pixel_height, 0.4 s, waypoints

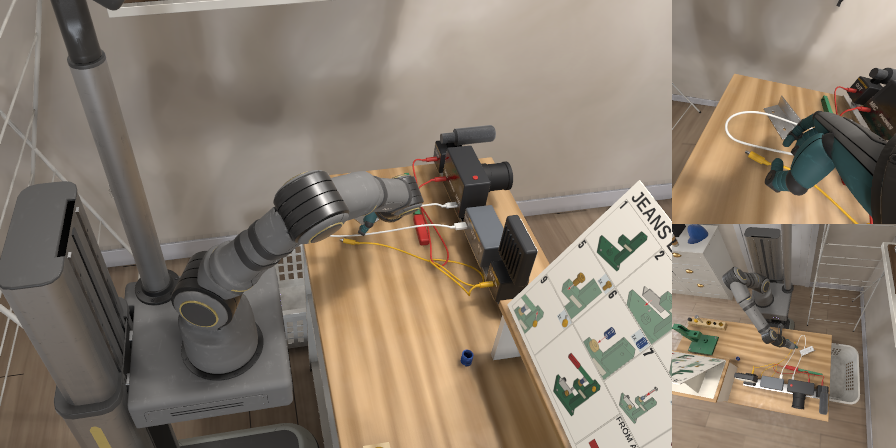R 56 967 968, -45 89 -3, 27 17 95, 12, tips 14 22 91, 14 57 92, 5 36 62. Base. Camera 1030, 0 70 71, 100 0 0

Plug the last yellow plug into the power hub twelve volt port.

R350241010500497501501t499500500i500499500m500500500 B500500500
